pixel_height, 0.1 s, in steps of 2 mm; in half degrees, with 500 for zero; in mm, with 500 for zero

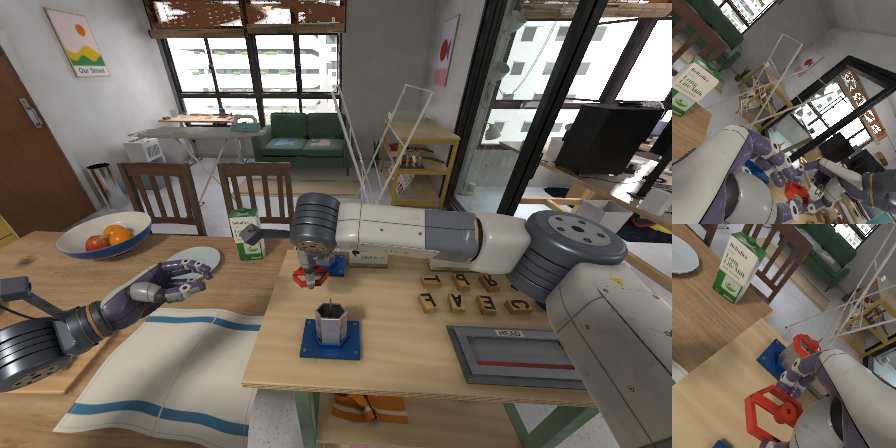R -57 385 412, -1 100 1, -12 -1 99, 47, tips 15 15 124, 24 77 126, 6 77 125, -10 41 57, -21 40 52. L -241 316 320, 99 0 11, 11 0 -99, 18, tips 15 -31 125, 24 -63 125, 6 -64 125, -10 -40 66, -22 -40 59. Camera 1369, 0 53 85, 100 0 0

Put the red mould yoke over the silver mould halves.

R319273507499508499486t501518497i500491499m500491498r499501499l500500500 L199279526500500500501t500500500i500501500m500500500r500500499l500500500
